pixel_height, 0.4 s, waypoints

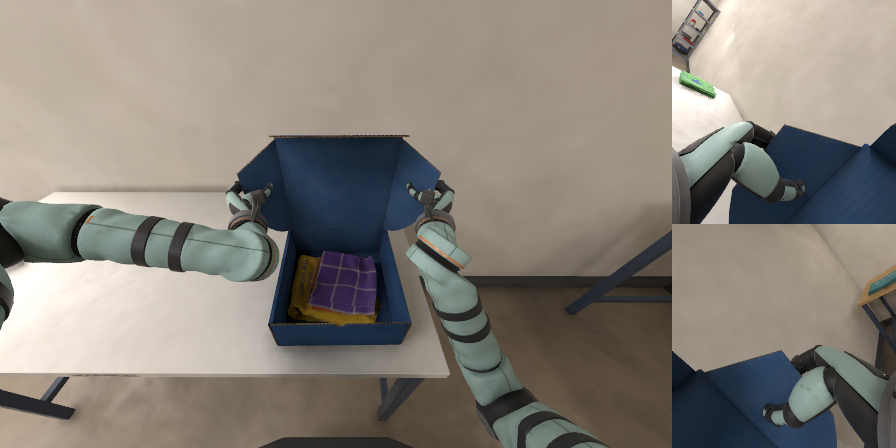R 183 264 427, -36 4 93, 93 0 36, 33, tips 13 16 104, 17 60 106, 4 63 105. L -167 264 426, 33 4 94, 94 -1 -33, 33, tips 12 -16 104, 17 -61 105, 4 -63 105. Base. Head 0 35. Camera 584, 0 67 75, 100 0 0

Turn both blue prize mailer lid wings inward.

R415184319500500500499t500500500i500500500m500499500 L262184320500500500499t500500500i500502500m500500500 B500500500 E500501
